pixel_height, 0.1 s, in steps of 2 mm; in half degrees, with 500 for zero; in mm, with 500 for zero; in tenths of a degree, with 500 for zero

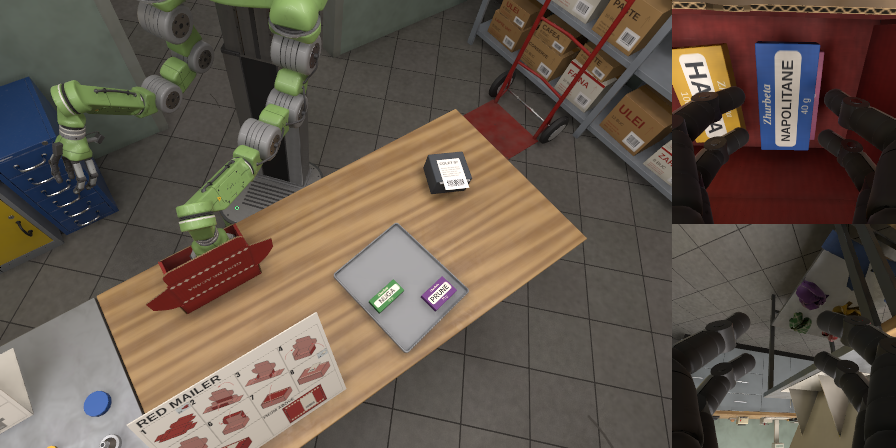R -709 1029 661, -28 85 -45, 86 0 -52, 49, tips 19 -33 147, 18 33 146, -18 33 147, -18 -33 146. L -284 1099 458, 0 100 -1, 84 0 54, 59, tips 18 38 146, 18 -37 147, -18 -37 147, -18 37 147. Base. Camera 2009, 4 88 47, 100 -4 0

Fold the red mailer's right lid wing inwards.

R073181490500500500500t500500500i500500500m500500500r500500500 L217257462500500500501t500500500i500500500m500500500r500501500 B500500500
